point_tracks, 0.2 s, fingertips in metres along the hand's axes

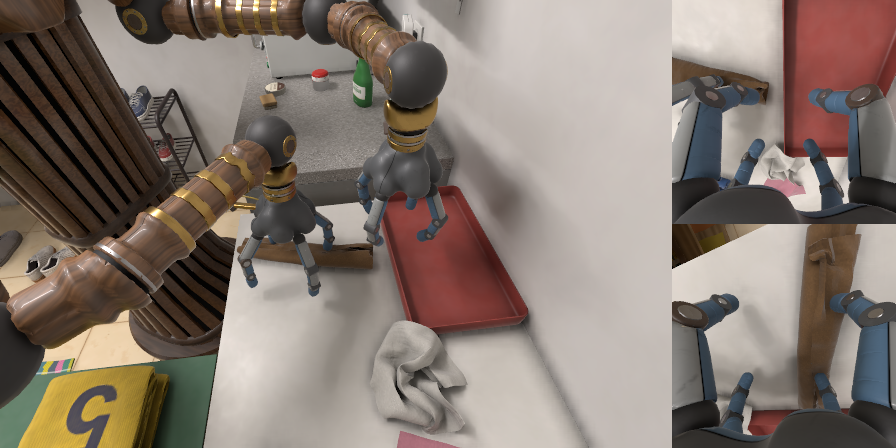R -98 82 685, 3 77 64, 83 -38 41, 164, tips 0 -92 179, 93 0 179, 0 92 179, -92 0 179. L 119 -9 624, 5 67 74, 64 -59 49, 100, tips 0 60 179, 59 0 179, 0 -59 179, -60 0 179. Base. Camera 1419, -5 -68 -74
0: (283.5, 218.1, 0.608)
1: (251.5, 279.1, 0.647)
2: (325.9, 243.4, 0.724)
3 thumb: (0.000, -0.092, 0.179)
4 index: (0.093, 0.000, 0.179)
5 middle: (0.000, 0.092, 0.179)
6 ring: (-0.092, 0.000, 0.179)
10: (400.7, 171.3, 0.536)
11: (409.8, 202.2, 0.654)
12: (377.4, 237.0, 0.595)
13 thumb: (0.000, 0.060, 0.179)
14 index: (0.059, 0.000, 0.179)
15 middle: (0.000, -0.059, 0.179)
16 ring: (-0.060, 0.000, 0.179)
base: (0.000, 0.000, 0.000)

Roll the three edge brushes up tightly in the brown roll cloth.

0: (285.3, 215.7, 0.617)
1: (253.2, 276.3, 0.654)
2: (326.8, 241.7, 0.731)
4 index: (0.092, 0.001, 0.180)
10: (400.9, 171.4, 0.536)
11: (409.9, 202.2, 0.654)
12: (377.6, 237.0, 0.595)
15 middle: (0.000, -0.060, 0.179)
